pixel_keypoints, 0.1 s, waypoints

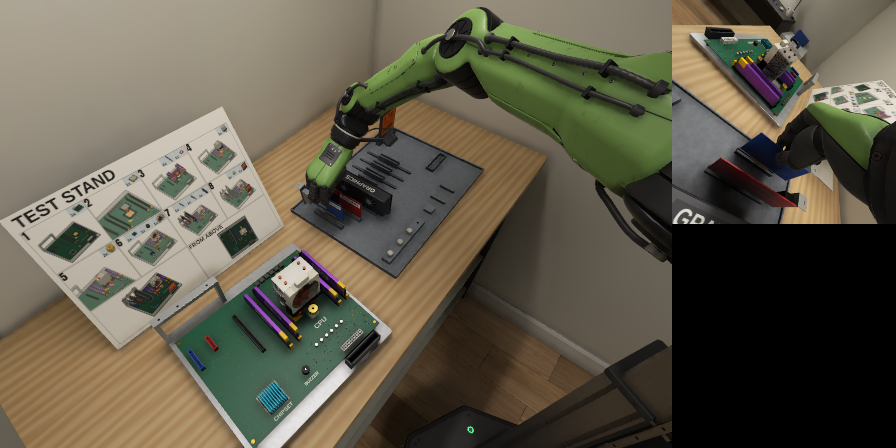R -25 -61 878, -13 53 84, -63 61 -48, 0, tips 15 42 124, 24 53 125, 6 54 125, -10 41 59. Base. Camera 730, 0 -63 -78

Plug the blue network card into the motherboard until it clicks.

R494400490491451491485458491t502514495i498493497m500493497r500502497 B500500501
